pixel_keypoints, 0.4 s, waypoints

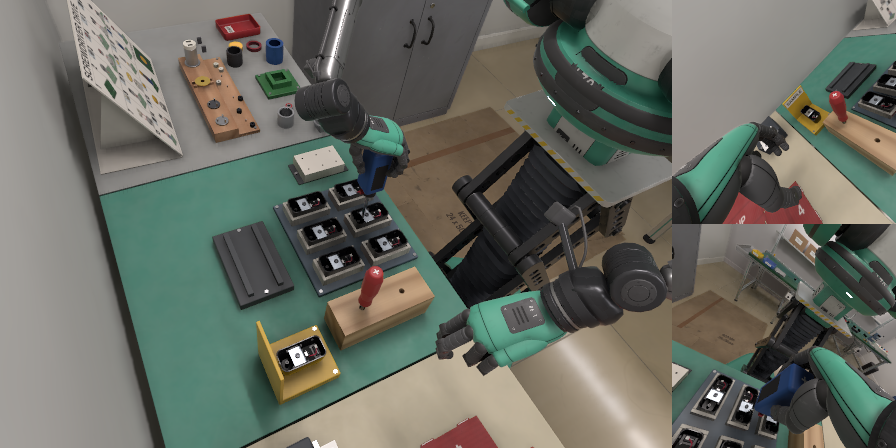R 71 -112 834, -2 53 85, 95 -27 19, 36, tips 12 21 124, 22 71 125, 5 73 125, -13 65 122, -27 67 109. L 185 163 622, -11 57 82, 97 -10 20, 54, tips 15 -12 124, 23 -81 125, 6 -81 126, -10 -40 66, -21 -40 59. Base. Camera 1584, 11 -59 -80

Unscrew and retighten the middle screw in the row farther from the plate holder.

R545323476528402480548394477t506541484i499477493m499484495r501498499l500500500 L669621501658669501607682500t500501500i500500500l500500500 B500500500
